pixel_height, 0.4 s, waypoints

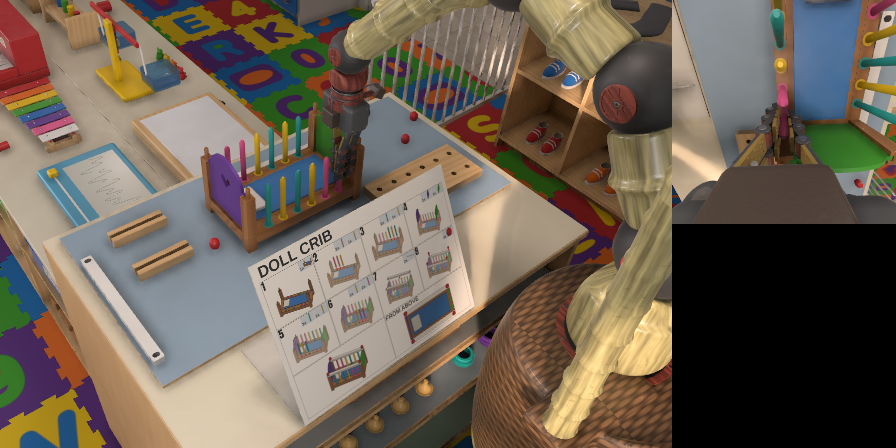R 55 921 1111, -2 100 0, -62 -1 78, 9. Base. Camera 1037, 4 70 71, 100 -5 0

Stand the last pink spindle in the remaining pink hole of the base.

R339167114501500498512 B500499500
